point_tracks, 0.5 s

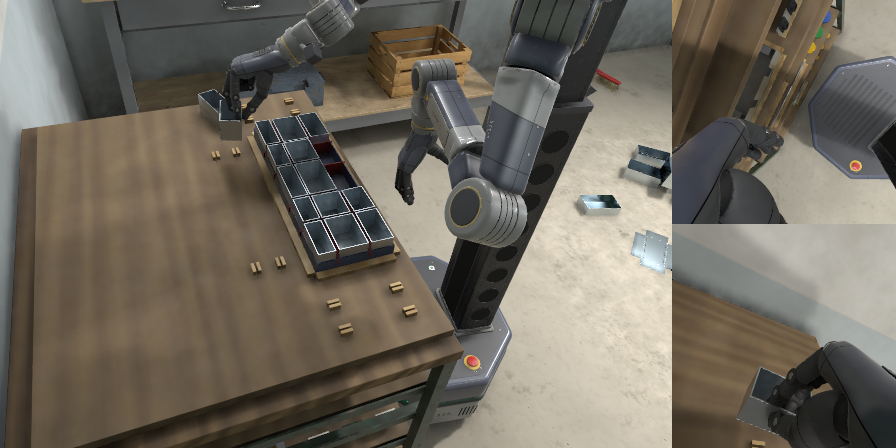R -182 -215 1008, -32 80 51, -94 -20 -27, 0, tips 15 40 124, 24 51 126, 6 52 125, -10 42 56, -22 42 51. L 206 -91 1107, 58 65 49, 81 -42 -41, 96, tips 15 12 123, 21 -106 124, 4 -106 125, -13 -107 122, -28 -104 102. Base. Camera 1576, 6 -71 -70
0: (255.4, 50.7, 0.946)
1: (245.6, 112.4, 1.011)
2: (235.2, 109.7, 1.005)
3: (0.015, 0.040, 0.124)
4: (0.024, 0.051, 0.126)
5: (0.006, 0.052, 0.125)
6: (-0.010, 0.042, 0.056)
7: (-0.022, 0.042, 0.051)
10: (403.1, 138.5, 1.048)
11: (457.7, 167.0, 1.083)
12: (408.9, 192.1, 1.131)
13: (0.015, 0.012, 0.123)
14: (0.021, -0.106, 0.124)
15: (0.004, -0.106, 0.125)
16: (-0.013, -0.107, 0.122)
17: (-0.028, -0.104, 0.102)
base: (0.000, 0.000, 0.000)

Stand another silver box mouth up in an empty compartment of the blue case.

0: (286.5, 52.3, 0.950)
1: (274.0, 113.6, 1.013)
2: (263.9, 111.1, 1.007)
3: (0.017, 0.053, 0.119)
4: (0.022, 0.044, 0.123)
5: (0.006, 0.046, 0.122)
7: (-0.021, 0.041, 0.052)
10: (403.1, 138.8, 1.047)
11: (457.7, 167.4, 1.082)
12: (408.9, 192.4, 1.130)
